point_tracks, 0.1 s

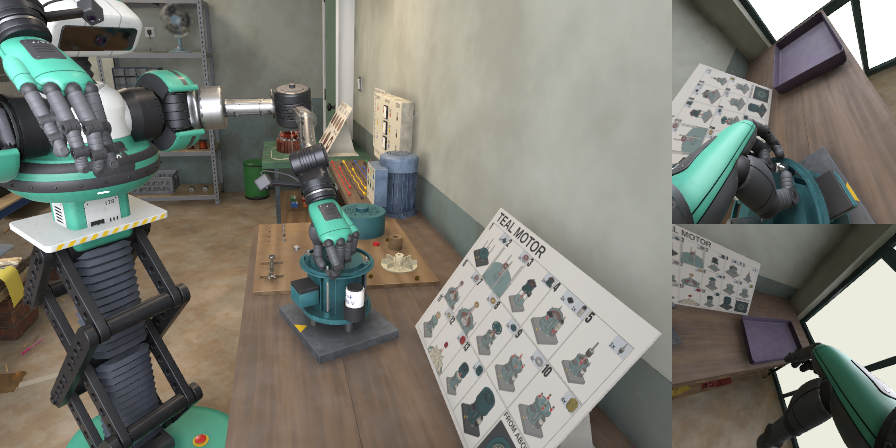R -312 -86 557, 0 94 35, 80 21 -56, 96, tips 15 -12 123, 21 106 124, 4 106 125, -13 107 122, -28 104 102. L -16 95 851, 0 93 36, -46 -32 83, 9, tips 17 -29 106, 18 -63 107, 7 -44 66, -10 -41 59, -22 -41 53. Base. Camera 539, 0 -94 -35
0: (60.1, 48.0, 0.515)
1: (58.8, 147.1, 0.589)
2: (104.9, 159.1, 0.524)
3: (0.015, -0.012, 0.123)
4: (0.021, 0.106, 0.124)
5: (0.004, 0.106, 0.125)
6: (-0.013, 0.107, 0.122)
7: (-0.028, 0.104, 0.102)
10: (325.9, 213.4, 0.808)
11: (322.9, 270.3, 0.863)
12: (329.8, 276.8, 0.839)
13: (0.017, -0.029, 0.106)
14: (0.018, -0.063, 0.107)
15: (0.007, -0.044, 0.066)
16: (-0.010, -0.041, 0.059)
17: (-0.022, -0.041, 0.053)
base: (0.000, 0.000, 0.000)

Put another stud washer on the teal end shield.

0: (60.6, 48.1, 0.515)
1: (59.2, 147.2, 0.589)
2: (105.4, 159.1, 0.525)
10: (326.2, 214.5, 0.809)
11: (322.2, 270.3, 0.868)
12: (331.1, 278.7, 0.837)
13: (0.017, -0.023, 0.107)
14: (0.017, -0.069, 0.108)
15: (0.007, -0.044, 0.072)
16: (-0.010, -0.040, 0.061)
17: (-0.021, -0.040, 0.055)
